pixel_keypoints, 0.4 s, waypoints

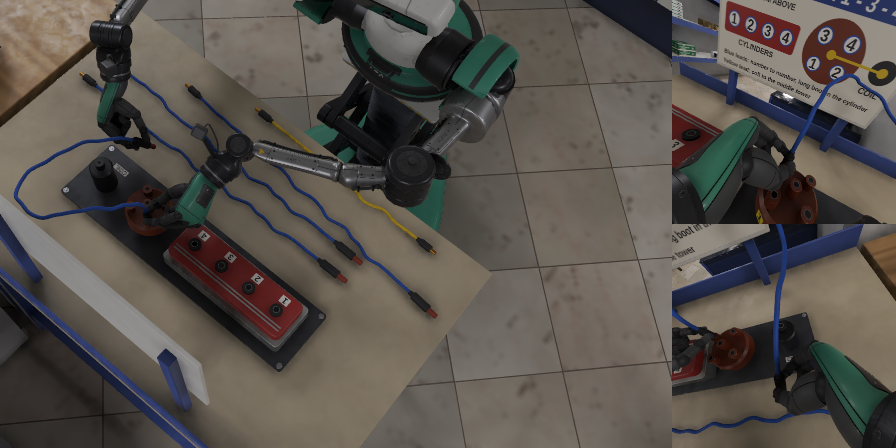R -406 -173 1652, 57 66 49, -81 56 19, 4, tips 15 34 124, 15 61 126, 6 45 63, -10 43 55, -22 42 51. L -363 -18 1564, -89 24 38, -2 -86 50, 1, tips 18 -36 123, 16 -60 126, 7 -45 63, -10 -43 55, -22 -42 50. Base. Camera 1559, 10 -40 -91

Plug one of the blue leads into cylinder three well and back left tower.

R261311500306371501299379500t501514495i503484495m500499500r500500500l500500500 L364461498314479498313489500t501473487i505531485m500500500r500500500l501500501 B500500500
